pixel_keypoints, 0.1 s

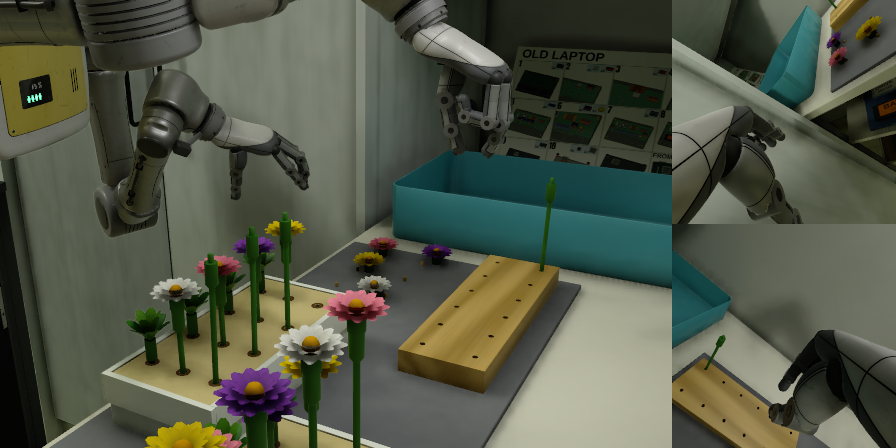R 168 -97 912, 1 95 32, 90 13 -42, 9, tips 16 33 134, 16 68 135, 7 47 80, -11 43 71. L -119 -63 1327, 19 75 63, -97 22 3, 104, tips 9 10 133, 25 -112 135, 6 -113 135, -11 -113 131. Base. Camera 459, -1 -94 -34

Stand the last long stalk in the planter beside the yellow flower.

R674237534655381533682384532t500500500i500500500m500500500r500500500 L415362500399457500466434500 B500500500
